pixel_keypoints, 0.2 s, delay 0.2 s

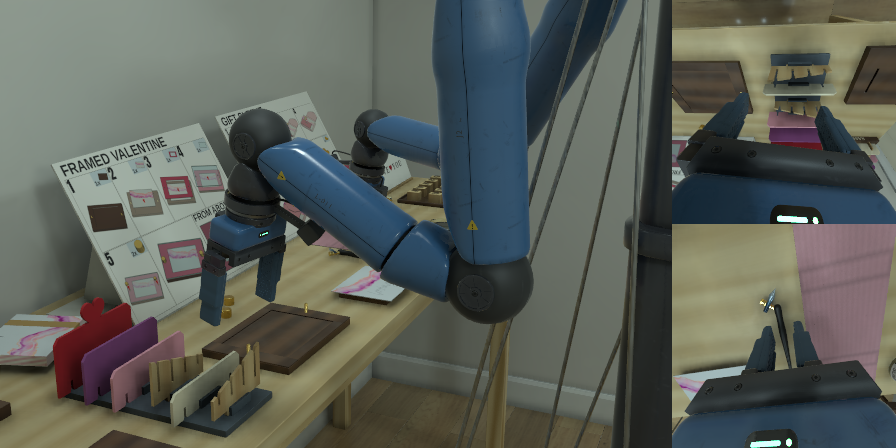R 39 23 1795, -15 93 35, 44 -25 86, 28. L -126 101 1164, -16 91 39, -60 23 -76, 94. Base. Camera 1371, 0 -96 -28

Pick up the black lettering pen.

R524451503509538503519529503 L414489500 B500500500
